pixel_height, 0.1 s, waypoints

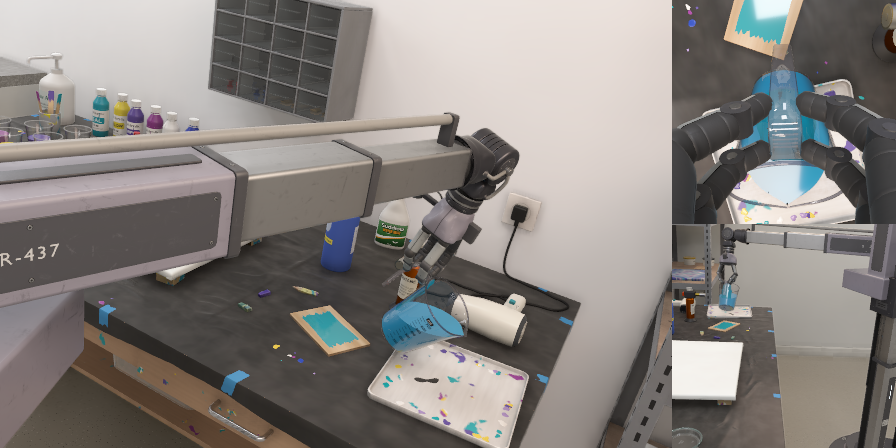R 236 489 1004, -23 96 17, 60 0 80, 13, tips 19 -14 145, 18 15 146, -18 18 146, -18 -17 146. Camera 691, 6 39 92, 99 -16 0

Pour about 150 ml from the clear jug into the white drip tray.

R421266207504500505487t500525486i500460475m500458473r500542473
